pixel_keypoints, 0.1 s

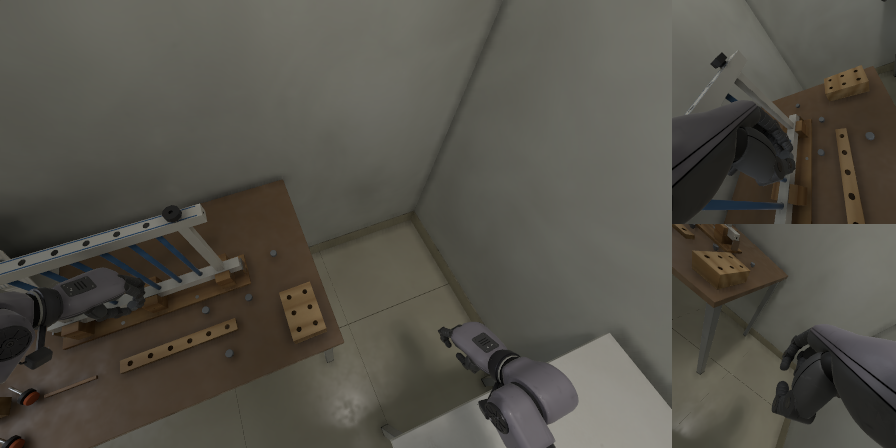R 276 295 693, 0 50 87, -45 -77 45, 7, tips 16 31 108, 22 62 110, 5 44 74, -11 40 66, -27 38 59. L -426 171 616, 0 50 87, -63 67 -39, 10, tips 14 -35 124, 21 -58 125, 5 -61 125, -12 -43 56, -28 -40 51. Base. Head -6 60. Camera 854, 0 -50 -87

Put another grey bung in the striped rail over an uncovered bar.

R636674500t500500500i499499500m500500499r500500500l500500500 L244567424285606440294594434t503475489i499513495m500513494r500500500l500501500
